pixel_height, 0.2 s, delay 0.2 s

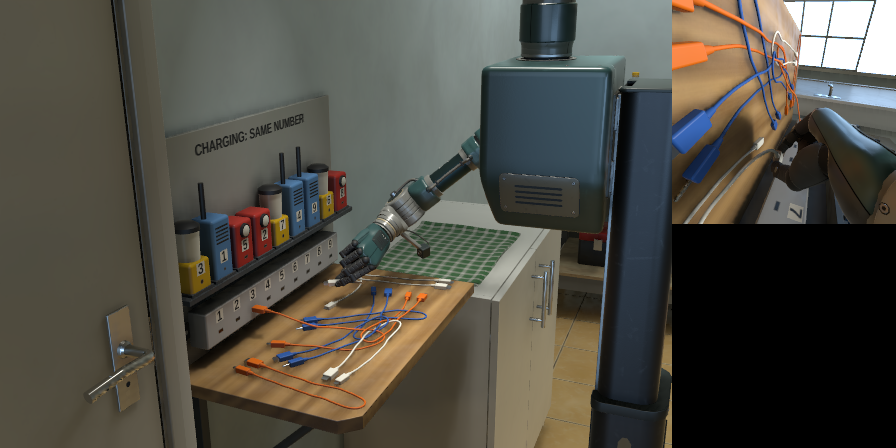R -9 570 1454, -80 60 1, -4 -3 -100, 5, tips 16 32 124, 16 59 125, 6 45 63, -10 43 56, -22 42 51. Base. Camera 625, -1 29 96, 100 3 0

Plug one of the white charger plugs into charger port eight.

R342265066495550502495t501511496i501489496r500500500l500500500 B500500500
